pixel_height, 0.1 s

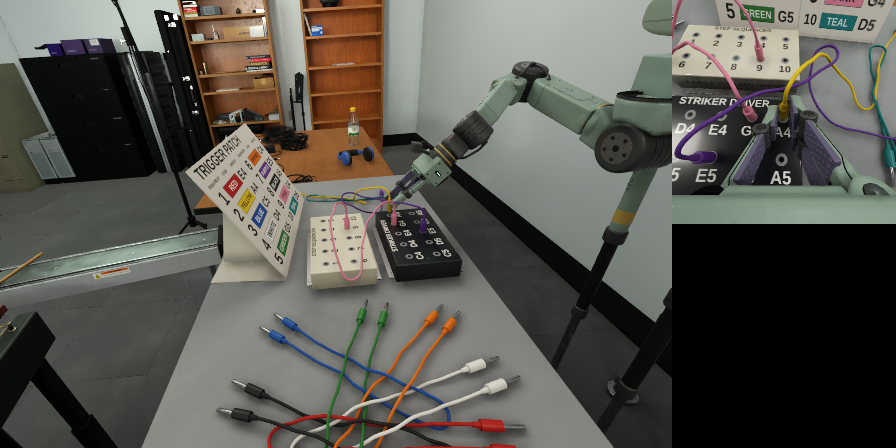R 135 358 749, -73 68 -5, -10 -3 99, 13. Base. Camera 447, -3 49 87, 100 6 0

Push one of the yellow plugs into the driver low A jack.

R395200085502501487487
